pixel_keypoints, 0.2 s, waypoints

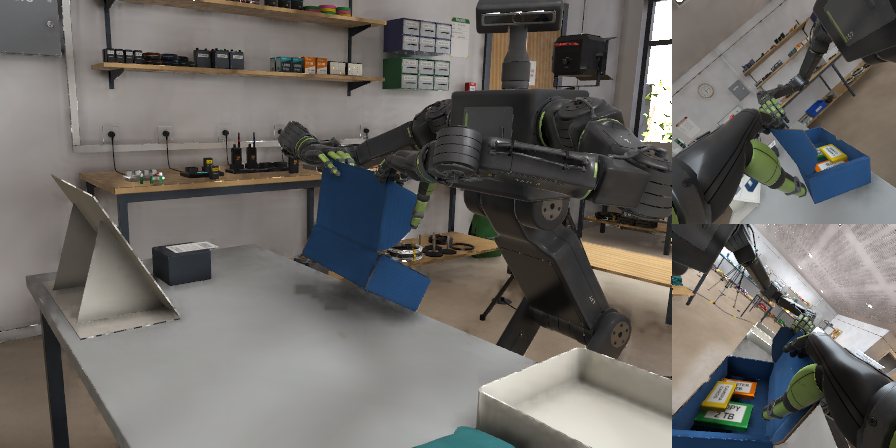R 16 -74 1258, 27 92 -28, 50 -39 -77, 92, tips 15 -7 124, 21 101 126, 4 100 125, -12 105 120, -29 100 105. L 128 -43 1037, -21 70 68, 23 71 -67, 95, tips 15 7 124, 21 -100 125, 5 -104 125, -12 -106 121, -28 -100 104. Base. Camera 1202, 1 -98 -20

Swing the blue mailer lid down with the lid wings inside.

R491378501493466502520430498t500500500i500500500m500500500r493494502l511506495 L589387499578496501560435498t500499500i500500500m497505500r504500501 B500500500
